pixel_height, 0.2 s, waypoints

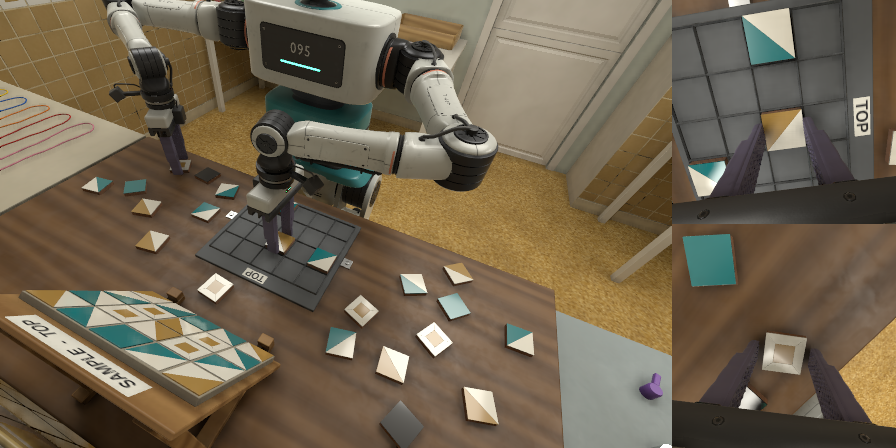R -388 536 729, 0 100 0, -14 0 99, 62. L -78 528 463, 0 100 0, -42 0 -91, 47. Base. Camera 555, 6 71 70, 100 -9 0

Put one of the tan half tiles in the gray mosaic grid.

R179161019500500500460 L279238026500499500515 B500500500
